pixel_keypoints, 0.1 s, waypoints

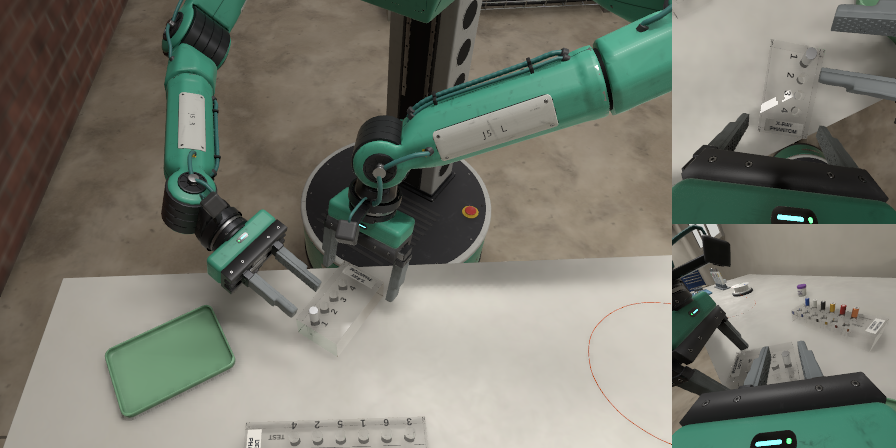R -48 95 731, 77 61 -19, -61 63 -48, 40. L 36 73 796, -10 78 62, -82 -42 39, 100. Camera 706, -4 -63 -77

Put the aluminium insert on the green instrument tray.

R405534505484594507455640507 L534490515490557514557613515
